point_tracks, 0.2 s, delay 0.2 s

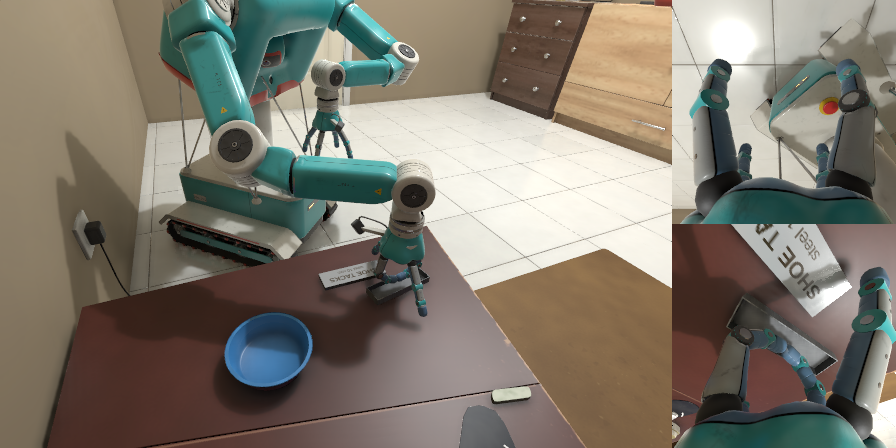R 119 113 680, -3 82 57, 92 -20 33, 0, tips 0 -6 111, 89 0 114, 0 6 111, -91 0 113. L -26 -209 1012, -2 82 57, -39 52 -76, 126, tips 0 73 123, 73 0 123, 0 -73 123, -73 0 123. Camera 496, 2 -82 -57
0: (403.6, 231.0, 0.612)
1: (390.6, 281.2, 0.677)
2: (399.4, 278.7, 0.684)
3: (0.000, -0.006, 0.111)
4: (0.089, 0.000, 0.114)
5: (0.000, 0.006, 0.111)
6: (-0.091, 0.000, 0.113)
10: (326.7, 110.6, 0.943)
11: (315.5, 161.2, 0.956)
12: (335.8, 143.4, 1.067)
13: (0.000, 0.073, 0.123)
14: (0.073, 0.000, 0.123)
15: (0.000, -0.073, 0.123)
16: (-0.073, 0.000, 0.123)

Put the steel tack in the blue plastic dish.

0: (387.6, 219.3, 0.566)
1: (375.8, 275.1, 0.630)
2: (384.5, 271.2, 0.639)
3: (0.000, -0.004, 0.110)
5: (0.000, 0.004, 0.110)
6: (-0.090, 0.000, 0.113)
10: (326.7, 110.7, 0.943)
11: (315.5, 161.2, 0.956)
12: (335.8, 143.4, 1.067)
